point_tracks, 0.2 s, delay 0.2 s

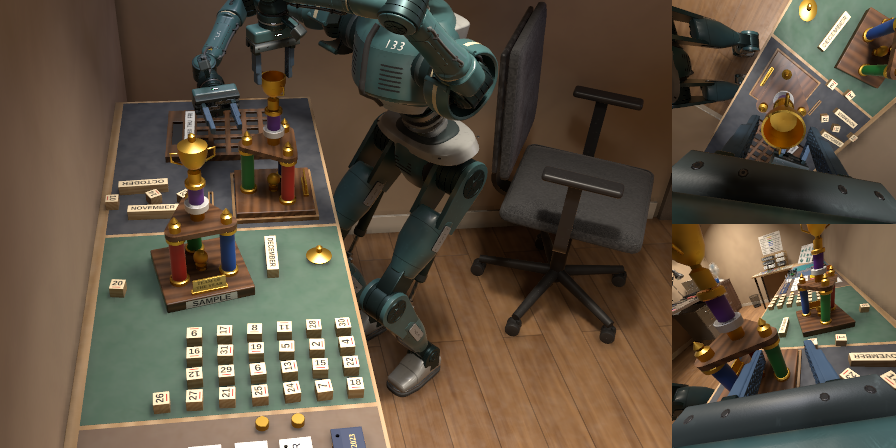R -268 -238 2007, 33 77 -55, -93 19 -30, 54. L -142 -337 1866, -4 79 61, -86 28 -43, 67. Base. Camera 1202, 4 -80 -60
0: (212.3, 91.5, 2.073)
1: (239.6, 122.7, 2.018)
2: (209.7, 127.4, 1.996)
10: (272.0, 23.8, 1.793)
11: (255.0, 77.8, 1.848)
12: (289.2, 70.0, 1.885)
base: (0.000, 0.000, 0.000)

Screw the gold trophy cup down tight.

10: (271.7, 20.6, 1.790)
11: (253.8, 68.3, 1.870)
12: (290.7, 73.5, 1.856)
